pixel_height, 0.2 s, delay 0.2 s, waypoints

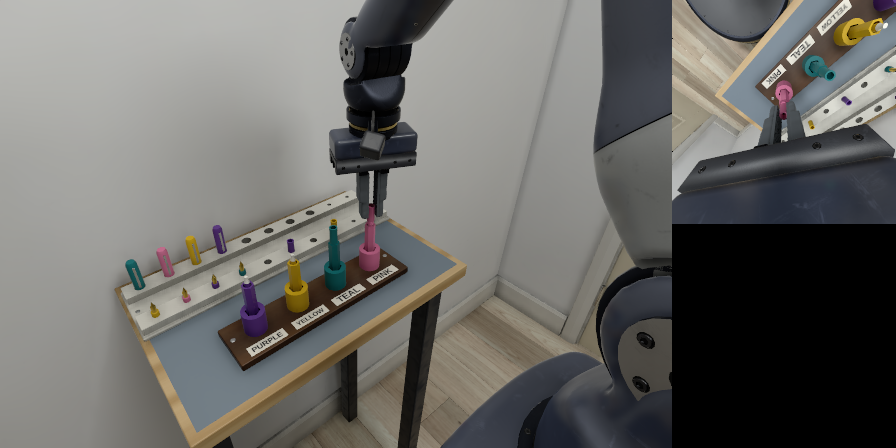R 42 330 517, 0 100 0, -98 0 -21, 11. Base. Camera 434, -2 57 82, 100 3 0

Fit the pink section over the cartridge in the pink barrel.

R370211098500547500490 B500501500
